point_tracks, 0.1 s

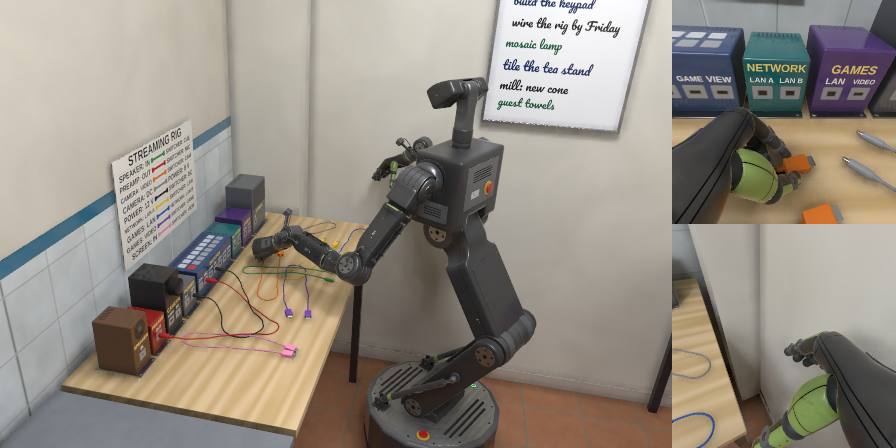R 194 -177 2427, -43 89 12, -52 -36 77, 96, tips 15 -12 123, 21 106 124, 4 106 125, -13 107 122, -28 104 102. L -264 108 2168, -6 44 90, 100 3 5, 6, tips 17 -32 125, 16 -62 126, 6 -43 73, -10 -40 65, -21 -39 58. Base. Camera 1826, 4 -91 -42
0: (394.9, 153.7, 2.413)
1: (390.5, 184.4, 2.382)
2: (374.0, 176.0, 2.472)
3: (0.015, -0.012, 0.123)
4: (0.021, 0.106, 0.124)
5: (0.004, 0.106, 0.125)
6: (-0.013, 0.107, 0.122)
7: (-0.028, 0.104, 0.102)
10: (261.6, 238.6, 2.060)
11: (266.9, 252.3, 2.168)
12: (259.8, 252.1, 2.167)
13: (0.017, -0.032, 0.125)
14: (0.016, -0.062, 0.126)
15: (0.006, -0.043, 0.073)
16: (-0.010, -0.040, 0.065)
17: (-0.021, -0.039, 0.058)
base: (0.000, 0.000, 0.000)

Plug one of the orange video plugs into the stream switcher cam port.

0: (394.8, 153.8, 2.413)
1: (390.3, 184.5, 2.383)
2: (373.8, 176.0, 2.472)
10: (261.9, 237.7, 2.060)
11: (266.5, 251.7, 2.167)
12: (261.0, 251.6, 2.166)
13: (0.018, -0.062, 0.113)
14: (0.021, -0.033, 0.113)
15: (0.006, -0.043, 0.070)
16: (-0.010, -0.040, 0.062)
17: (-0.020, -0.039, 0.055)
